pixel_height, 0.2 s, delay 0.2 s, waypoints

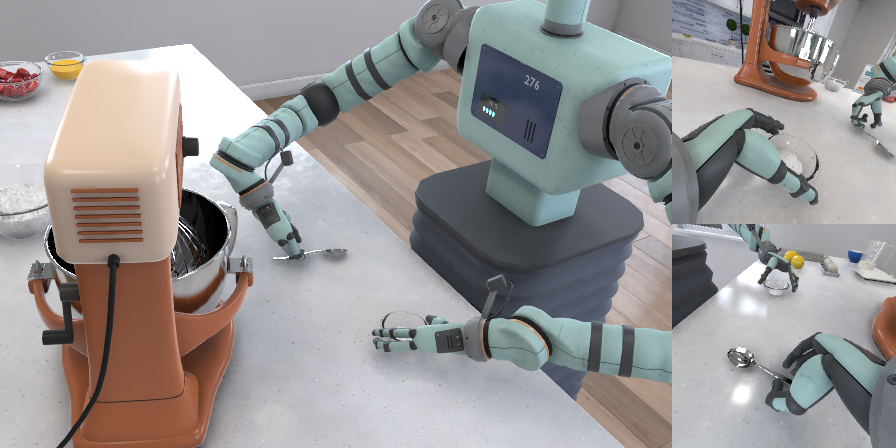R -9 765 1051, 51 82 26, 24 16 -96, 11, tips 15 23 91, 14 56 92, 5 36 62. L 164 752 839, -41 50 76, 88 0 47, 81, tips 13 10 103, 18 -89 104, 3 -89 105. Camera 782, 4 56 83, 100 -7 0

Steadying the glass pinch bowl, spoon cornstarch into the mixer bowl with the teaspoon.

R301253005500500500501t500500500i500500500m500500500 L404327031500500500484t500489501i500513501m500513500
